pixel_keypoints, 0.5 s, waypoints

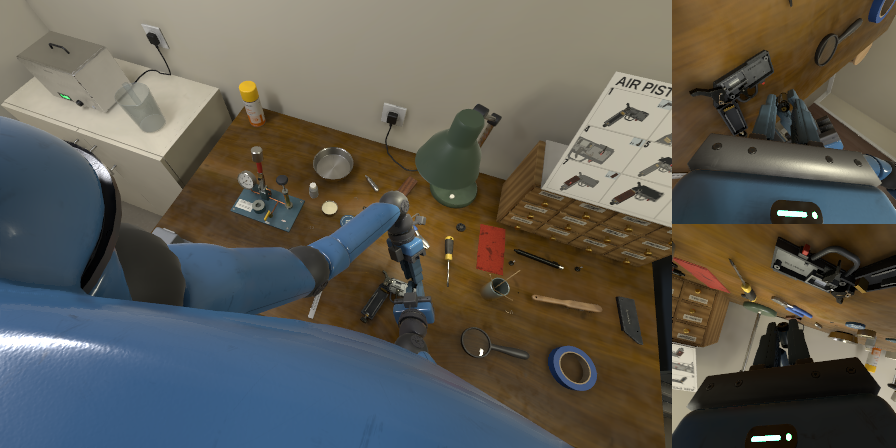R 226 177 878, 27 -48 84, -91 17 38, 16. L 219 146 873, 32 86 38, 50 19 -85, 24. Base. Head 22 63. Camera 962, 0 -46 -89

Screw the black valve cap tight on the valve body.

R576637500581591503575592496 L566523499580578506573573494 B500500500 E500500
